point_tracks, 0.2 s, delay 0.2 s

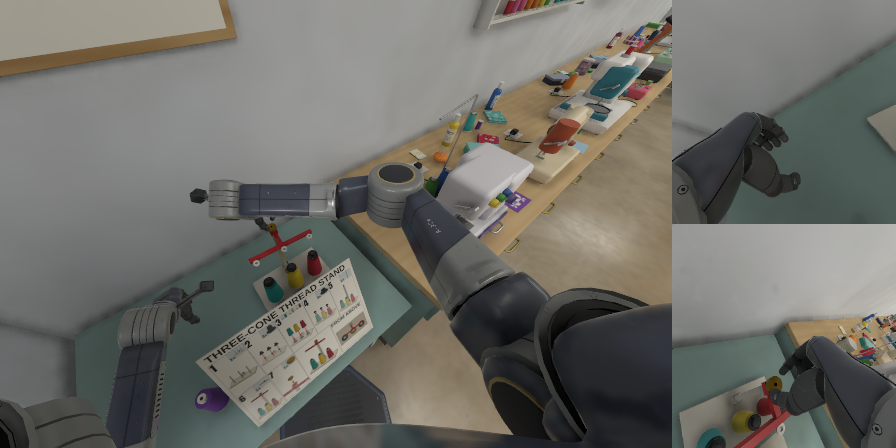R -192 -7 648, -1 61 79, 22 -77 60, 13, tips 16 26 124, 16 65 126, 7 45 63, -10 43 56, -22 42 51. L -401 239 618, 0 62 78, 70 56 -45, 50, tips 15 -15 124, 21 -79 126, 4 -79 125, -12 -80 122, -27 -82 109. Base. Camera 821, 0 -62 -78
0: (258.1, 190.6, 0.553)
1: (266.4, 225.2, 0.638)
2: (271.0, 216.4, 0.658)
3: (0.016, 0.026, 0.124)
4: (0.016, 0.065, 0.126)
5: (0.007, 0.045, 0.063)
6: (-0.010, 0.043, 0.056)
7: (-0.022, 0.042, 0.051)
10: (163.7, 293.2, 0.525)
11: (195.1, 319.2, 0.603)
12: (184.8, 300.7, 0.634)
13: (0.015, -0.015, 0.124)
14: (0.021, -0.079, 0.126)
15: (0.004, -0.079, 0.125)
16: (-0.012, -0.080, 0.122)
17: (-0.027, -0.082, 0.109)
base: (0.000, 0.000, 0.000)

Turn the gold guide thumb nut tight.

0: (258.0, 189.8, 0.551)
1: (265.5, 226.6, 0.632)
2: (272.0, 214.0, 0.660)
3: (0.016, 0.017, 0.124)
4: (0.016, 0.077, 0.125)
5: (0.007, 0.044, 0.071)
6: (-0.010, 0.041, 0.065)
7: (-0.021, 0.039, 0.056)
10: (163.7, 293.2, 0.525)
11: (195.1, 319.2, 0.603)
12: (184.8, 300.6, 0.634)
13: (0.015, -0.014, 0.124)
